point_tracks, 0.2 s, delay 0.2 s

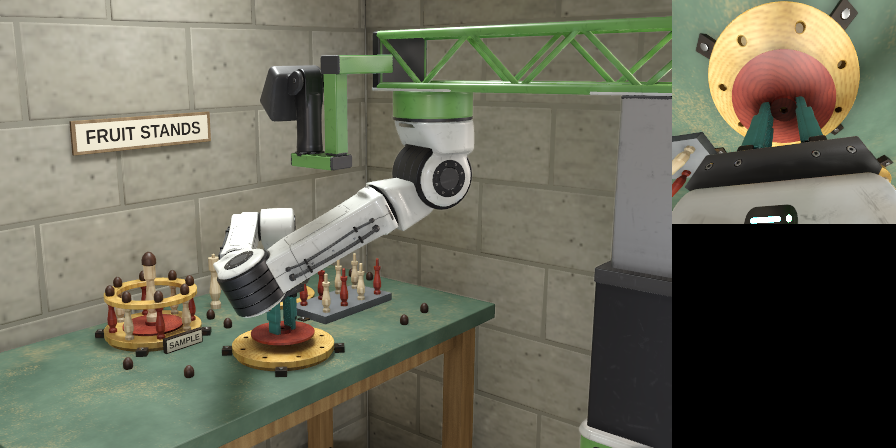R -118 223 1648, 2 98 21, -69 17 -71, 34. Base. Camera 625, -1 -98 -21
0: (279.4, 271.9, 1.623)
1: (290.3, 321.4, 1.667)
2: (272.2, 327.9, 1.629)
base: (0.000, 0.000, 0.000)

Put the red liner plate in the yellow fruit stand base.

0: (279.8, 280.8, 1.627)
1: (285.0, 332.0, 1.660)
2: (278.3, 334.5, 1.645)
